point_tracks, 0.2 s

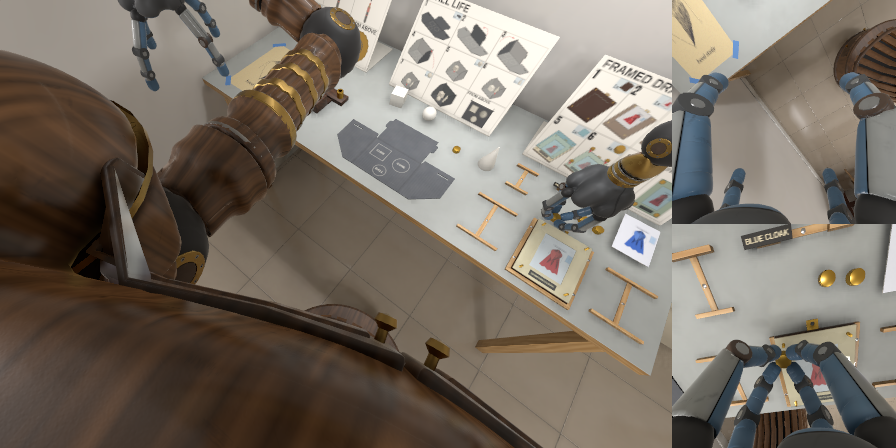R 599 -23 738, 0 42 91, -9 90 -42, 19, tips 0 -19 178, 18 0 178, 0 19 178, -20 0 179. L -358 -401 652, 0 43 90, 89 41 -20, 195, tips 0 110 179, 110 0 179, 0 -110 179, -110 0 179. Base. Camera 734, 0 -43 -90
0: (595.9, 190.9, 0.629)
1: (555.7, 208.3, 0.746)
2: (559.4, 221.0, 0.730)
3: (0.000, -0.019, 0.178)
4: (0.018, 0.000, 0.178)
5: (0.000, 0.019, 0.178)
6: (-0.020, 0.000, 0.179)
10: (154.2, -5.7, 0.544)
11: (221.0, 67.5, 0.631)
12: (150.0, 41.4, 0.673)
13: (0.000, 0.110, 0.179)
14: (0.110, 0.000, 0.179)
15: (0.000, -0.110, 0.179)
16: (-0.110, 0.000, 0.179)
base: (0.000, 0.000, 0.000)

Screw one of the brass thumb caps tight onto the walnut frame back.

0: (594.2, 191.4, 0.634)
1: (555.3, 211.3, 0.748)
2: (557.6, 219.2, 0.737)
3: (0.000, -0.007, 0.172)
4: (0.002, -0.001, 0.169)
5: (0.002, 0.003, 0.169)
6: (-0.002, 0.001, 0.169)
10: (154.1, -5.4, 0.544)
11: (220.9, 67.7, 0.631)
12: (150.0, 41.6, 0.673)
